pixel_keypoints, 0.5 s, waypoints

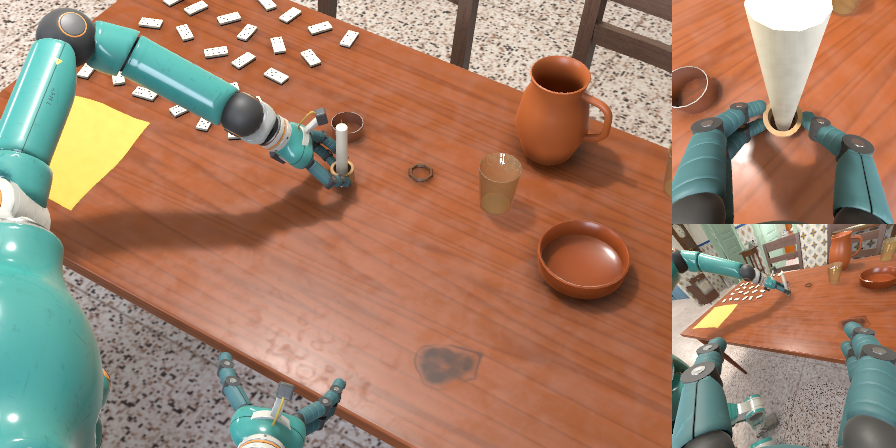R -70 197 1426, 10 -46 88, 96 29 5, 126, tips 0 -75 146, 12 74 147, -12 74 147. L 7 -95 1975, 69 36 63, 22 73 -65, 36, tips 0 26 146, 12 -27 147, -12 -27 147. Camera 1427, -1 -68 -74

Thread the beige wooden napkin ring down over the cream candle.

R430817500 L455386505505438507500414502t500496499i500504499m500503500
